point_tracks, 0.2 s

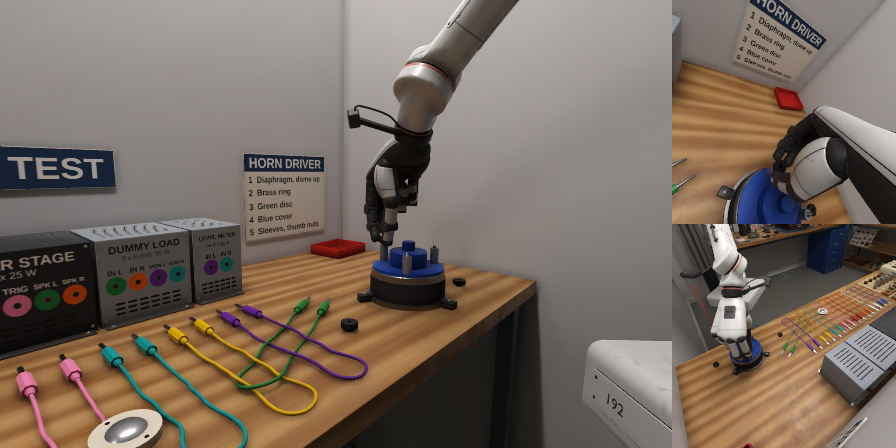R 95 19 735, 0 99 14, -18 -14 97, 17, tips 22 46 177, 34 84 178, 8 85 178, -15 61 79, -31 60 72. Base. Camera 1038, 0 -99 -14
0: (384.3, 171.1, 0.718)
1: (386.2, 234.0, 0.717)
2: (380.4, 230.9, 0.753)
3: (0.022, 0.046, 0.177)
4: (0.034, 0.084, 0.178)
5: (0.008, 0.085, 0.178)
6: (-0.015, 0.061, 0.079)
7: (-0.031, 0.060, 0.072)
base: (0.000, 0.000, 0.000)

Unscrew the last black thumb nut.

0: (384.0, 170.8, 0.719)
1: (385.3, 233.7, 0.716)
2: (381.3, 230.6, 0.754)
3: (0.022, 0.046, 0.176)
4: (0.034, 0.085, 0.178)
5: (0.009, 0.087, 0.178)
6: (-0.015, 0.062, 0.079)
